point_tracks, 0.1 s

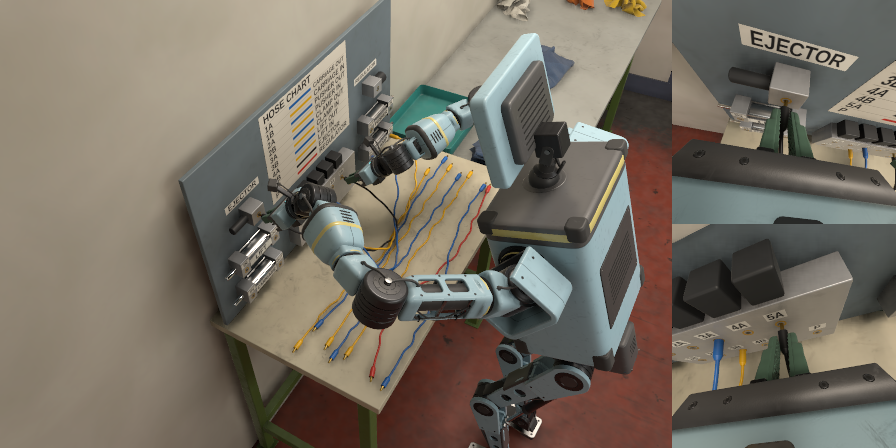R 48 -143 1990, -64 22 74, 53 -57 63, 13. L -172 -20 1629, -62 18 77, 52 -64 57, 12. Base. Camera 1489, -6 -69 -72
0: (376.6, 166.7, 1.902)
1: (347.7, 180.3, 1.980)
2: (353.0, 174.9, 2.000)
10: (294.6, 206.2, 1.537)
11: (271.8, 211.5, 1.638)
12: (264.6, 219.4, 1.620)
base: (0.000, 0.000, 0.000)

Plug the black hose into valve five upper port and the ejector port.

0: (373.2, 165.4, 1.905)
1: (345.5, 177.8, 1.987)
2: (348.8, 174.5, 2.000)
10: (290.8, 204.9, 1.541)
11: (267.0, 211.6, 1.639)
12: (262.5, 216.5, 1.628)
